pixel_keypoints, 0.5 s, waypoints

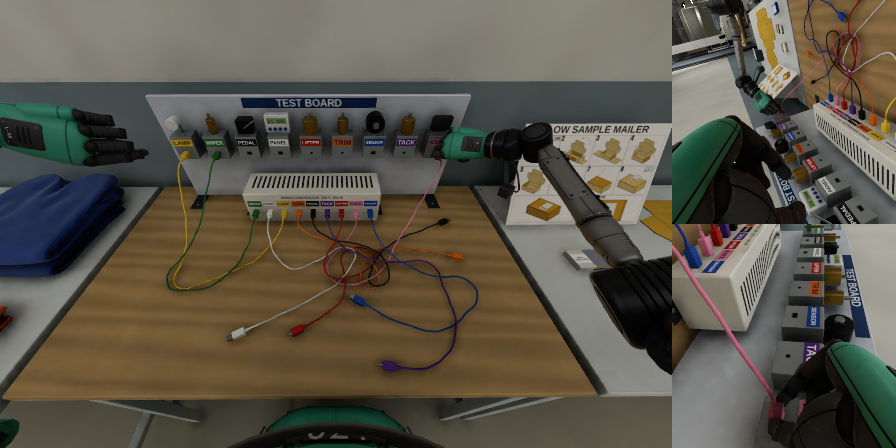R 292 -191 675, -5 -14 99, -99 -14 -7, 1, tips 13 36 124, 16 60 125, 7 45 63, -10 43 56, -22 42 51. L -358 -129 419, 27 -26 93, -94 -29 19, 12, tips 16 -28 124, 15 -65 126, 6 -43 74, -10 -40 66, -21 -39 59. Base. Head 0 43. Camera 566, 0 -69 -73

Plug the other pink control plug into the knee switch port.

R626387509604397507599396508t505533483i506467482m500500502r500500500l500500500 L199385504289384504305391502t500501500i501500500m500500500r500499499l499500500 B500500500
